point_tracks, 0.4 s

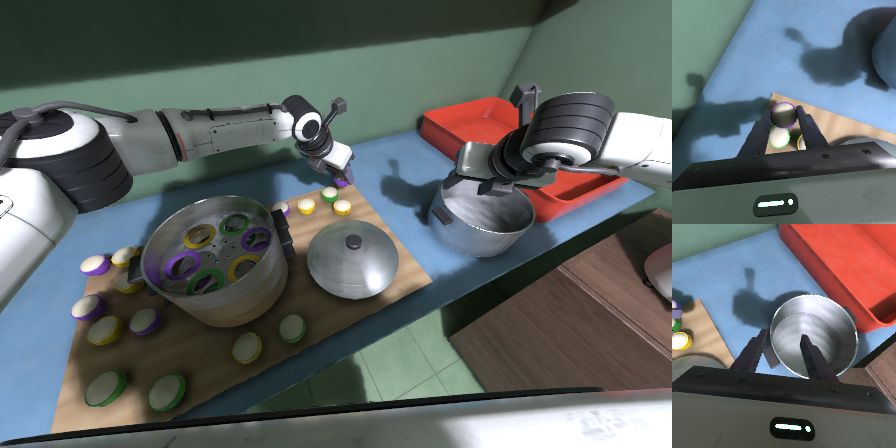R 286 -84 496, 16 6 99, 97 20 -17, 62. L 18 -138 641, 32 19 93, 81 45 -37, 46. Base. Head -4 50. Camera 489, 0 -64 -77
0: (493.1, 169.2, 0.378)
1: (444.6, 181.9, 0.503)
2: (483.7, 188.3, 0.490)
10: (326.4, 154.9, 0.530)
11: (351.0, 179.2, 0.629)
12: (331.8, 170.6, 0.654)
base: (0.000, 0.000, 0.000)
head: (-0.070, 0.873)

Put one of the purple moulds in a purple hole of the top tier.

0: (493.0, 169.3, 0.378)
1: (444.6, 182.0, 0.503)
2: (483.7, 188.3, 0.489)
10: (298.5, 153.7, 0.446)
11: (331.2, 181.9, 0.545)
12: (311.7, 172.7, 0.568)
